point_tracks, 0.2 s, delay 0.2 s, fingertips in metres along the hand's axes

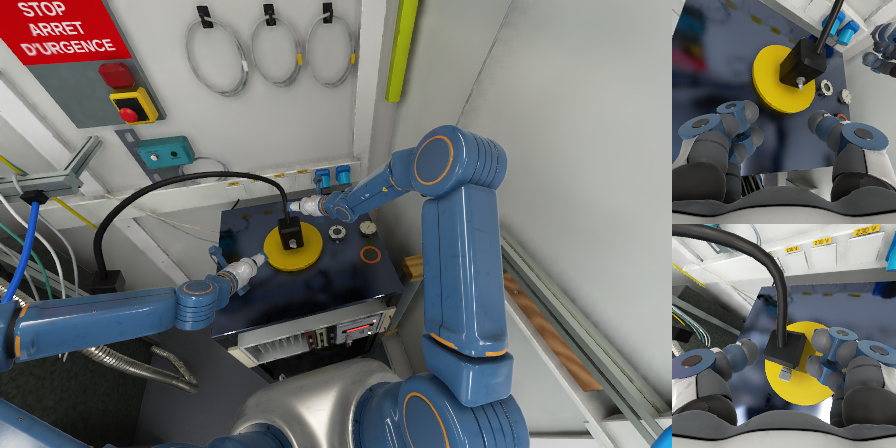R -107 -58 786, -66 -4 75, 75 -8 65, 44, tips 0 -34 108, 15 33 109, -15 33 109. L -235 114 670, 14 -17 98, 81 -55 -21, 45, tips 0 35 116, 15 -33 117, -15 -33 117. Camera 786, 0 -66 -75
0: (325.2, 204.6, 0.695)
1: (293.5, 205.4, 0.765)
2: (310.2, 204.8, 0.807)
3 thumb: (0.000, -0.034, 0.108)
4 index: (0.015, 0.033, 0.109)
5 middle: (-0.015, 0.033, 0.109)
10: (225.1, 281.8, 0.553)
11: (258.8, 258.0, 0.664)
12: (241.7, 270.0, 0.677)
13 thumb: (0.000, 0.035, 0.116)
14 index: (0.015, -0.033, 0.117)
15 middle: (-0.015, -0.033, 0.117)

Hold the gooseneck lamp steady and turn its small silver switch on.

0: (316.0, 205.8, 0.724)
1: (286.0, 206.6, 0.793)
2: (302.7, 206.0, 0.835)
10: (269.5, 291.1, 0.636)
11: (287.1, 260.0, 0.738)
12: (272.7, 272.0, 0.755)
13 thumb: (0.000, 0.034, 0.116)
